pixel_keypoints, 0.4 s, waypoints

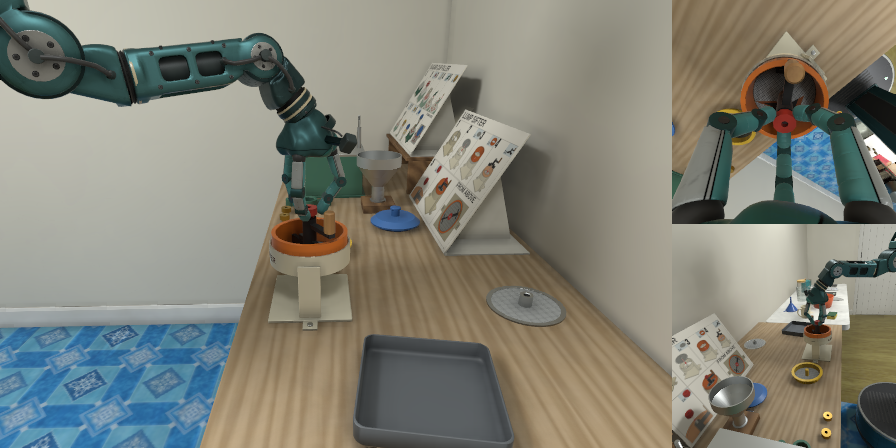R -45 -28 727, 1 93 36, -97 10 -24, 24, tips 0 -20 151, 18 10 153, -17 10 153. Base. Camera 412, 0 -93 -36

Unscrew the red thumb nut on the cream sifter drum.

R471367500488476481459471520t500494500i506503499m494503499 B500500500
